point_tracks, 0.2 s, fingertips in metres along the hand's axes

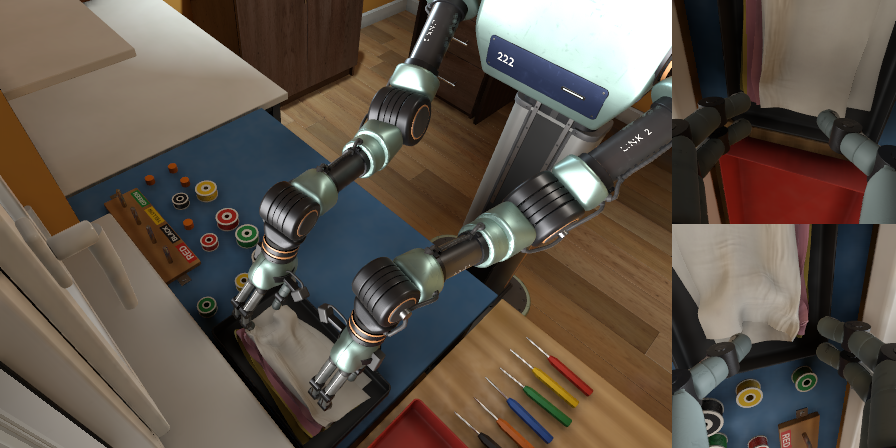R -134 158 822, -27 76 59, -68 28 -68, 52, tips 0 -35 146, 12 34 147, -12 34 147. L 4 266 746, -27 75 60, 68 -29 67, 52, tips 0 35 145, 12 -34 147, -12 -34 147. Base. Camera 837, 5 -63 -77
0: (274.5, 263.1, 0.752)
1: (276.8, 301.9, 0.847)
2: (245.5, 318.0, 0.798)
3 thumb: (0.000, -0.035, 0.146)
4 index: (0.012, 0.034, 0.147)
5 middle: (-0.012, 0.034, 0.147)
10: (359.1, 341.0, 0.673)
11: (351.7, 372.9, 0.770)
12: (322.1, 396.2, 0.722)
13 thumb: (0.000, 0.035, 0.145)
14 index: (0.012, -0.034, 0.147)
15 middle: (-0.012, -0.034, 0.147)
base: (0.000, 0.000, 0.000)

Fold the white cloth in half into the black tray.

0: (277.4, 258.0, 0.750)
1: (283.9, 293.8, 0.850)
2: (252.6, 311.7, 0.805)
4 index: (0.012, 0.034, 0.146)
10: (362.5, 336.6, 0.671)
11: (359.5, 365.1, 0.772)
12: (329.4, 389.8, 0.727)
